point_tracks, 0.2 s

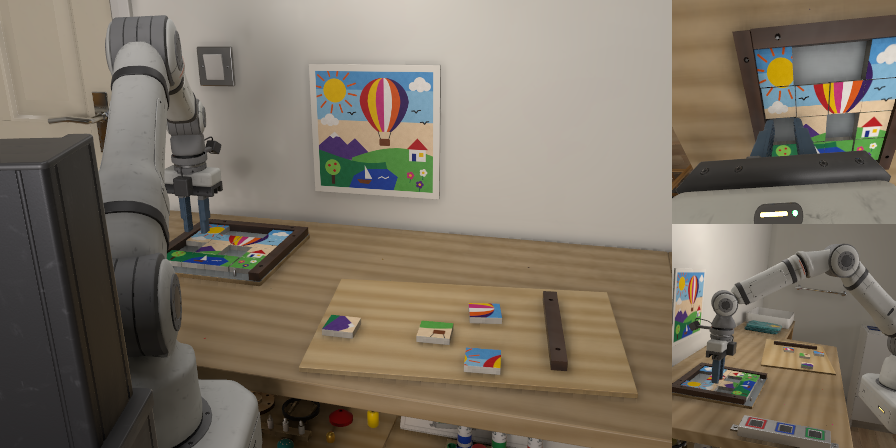R -284 4 1495, 3 94 35, 95 8 -32, 27. Base. Camera 561, -4 -94 -34
0: (189.6, 168.3, 1.454)
1: (185.5, 224.0, 1.503)
2: (206.0, 226.0, 1.488)
base: (0.000, 0.000, 0.000)

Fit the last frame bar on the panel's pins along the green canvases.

0: (211.5, 169.5, 1.421)
1: (206.8, 226.6, 1.470)
2: (228.1, 228.4, 1.455)
